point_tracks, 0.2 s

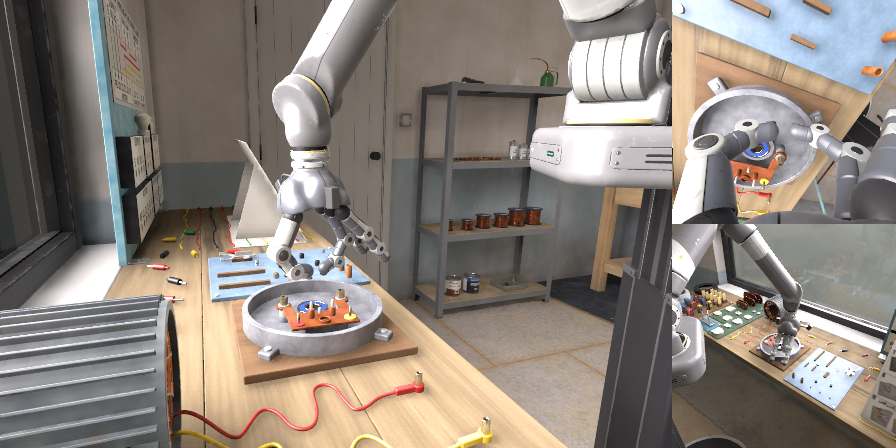R -33 83 686, 3 97 24, 82 -17 55, 12, tips 0 -19 158, 30 124 157, 0 16 161, -30 124 157. Base. Camera 286, 0 -98 -22
0: (311.6, 201.9, 0.657)
1: (306.9, 275.0, 0.677)
2: (323.1, 270.5, 0.695)
3: (0.000, -0.019, 0.158)
4: (0.030, 0.124, 0.157)
5: (0.000, 0.016, 0.161)
6: (-0.030, 0.124, 0.157)
base: (0.000, 0.000, 0.000)

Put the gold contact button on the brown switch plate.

0: (302.9, 201.5, 0.685)
1: (299.5, 272.5, 0.701)
2: (310.7, 266.8, 0.727)
3: (0.000, -0.020, 0.158)
4: (0.030, 0.125, 0.157)
5: (0.000, 0.017, 0.161)
6: (-0.030, 0.124, 0.158)
